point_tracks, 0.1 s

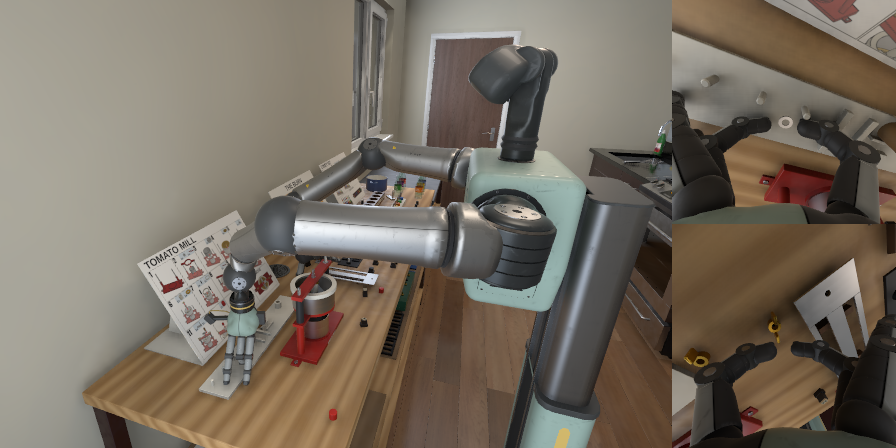R -75 182 1306, 20 83 52, 71 -49 51, 14, tips 0 -17 129, 23 101 131, 0 15 131, -23 101 131. L -231 341 965, -1 93 37, 3 -37 93, 26, tips 0 23 129, 23 -102 129, 0 -21 130, -23 -99 132. Base. Camera 676, 1 -93 -36
0: (305.6, 247.5, 1.244)
1: (310.2, 277.2, 1.298)
2: (317.3, 271.8, 1.315)
3: (0.000, -0.017, 0.129)
4: (0.023, 0.101, 0.131)
5: (0.000, 0.015, 0.131)
6: (-0.023, 0.101, 0.131)
10: (242.7, 314.9, 0.921)
11: (248.9, 347.4, 0.987)
12: (244.4, 359.7, 0.944)
13: (0.000, 0.023, 0.129)
14: (0.023, -0.102, 0.129)
15: (0.000, -0.021, 0.130)
16: (-0.023, -0.099, 0.132)
base: (0.000, 0.000, 0.000)

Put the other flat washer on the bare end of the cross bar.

0: (305.6, 247.5, 1.244)
1: (310.2, 277.2, 1.298)
2: (317.4, 271.8, 1.315)
4: (0.023, 0.103, 0.129)
6: (-0.023, 0.102, 0.129)
10: (242.7, 315.0, 0.921)
11: (248.5, 348.5, 0.983)
12: (244.8, 358.6, 0.948)
13: (0.000, 0.018, 0.129)
15: (0.000, -0.017, 0.130)
16: (-0.023, -0.103, 0.128)
